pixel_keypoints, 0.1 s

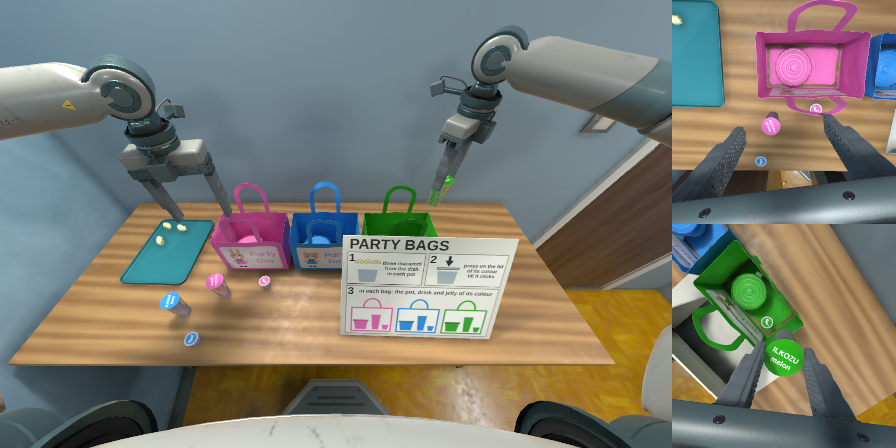R 273 -111 568, 0 66 75, 74 -51 44, 46. L -308 -26 519, 0 66 75, 99 -12 10, 98. Base. Head 0 49. Camera 662, 0 -66 -75

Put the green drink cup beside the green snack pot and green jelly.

R609379513586452513597437509 L339417500393478500340486501 B500500500
